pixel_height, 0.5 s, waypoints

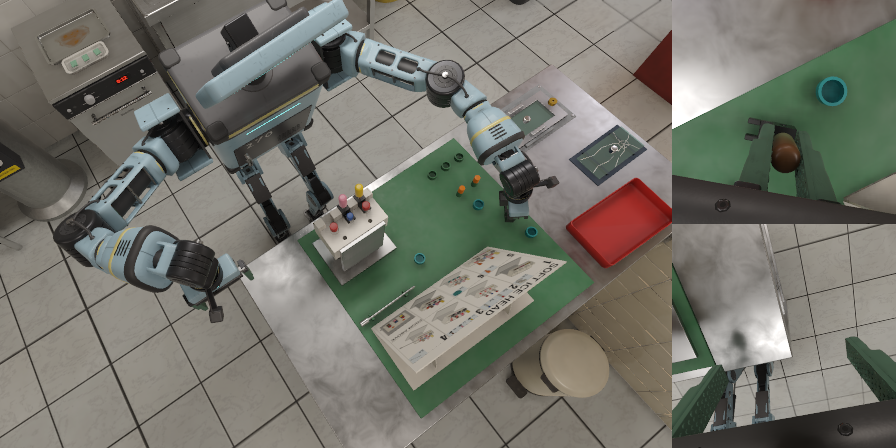R -305 902 209, 0 100 0, -83 0 -56, 110. L 452 1110 478, 28 96 -1, -8 1 -100, 20. Base. Camera 1180, -6 93 38, 100 6 0

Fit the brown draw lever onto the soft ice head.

R225289279500500500500 L473204186500567501480
